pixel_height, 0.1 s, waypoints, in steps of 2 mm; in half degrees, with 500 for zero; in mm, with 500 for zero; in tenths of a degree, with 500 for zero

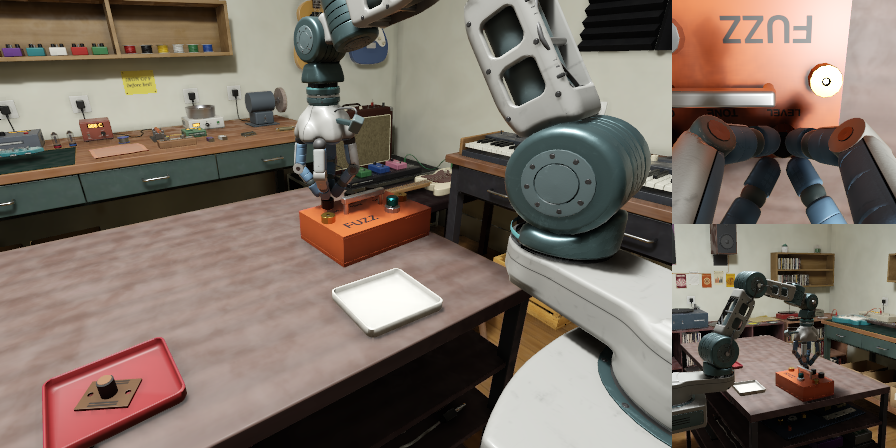R -24 239 711, 0 100 0, -98 0 18, 15, tips 0 -17 157, 15 0 157, 0 16 157, -18 0 157. Base. Camera 1222, -1 41 91, 100 3 0

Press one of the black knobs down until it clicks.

R326188491500500499492t500504500i495500500m500495500r504500500
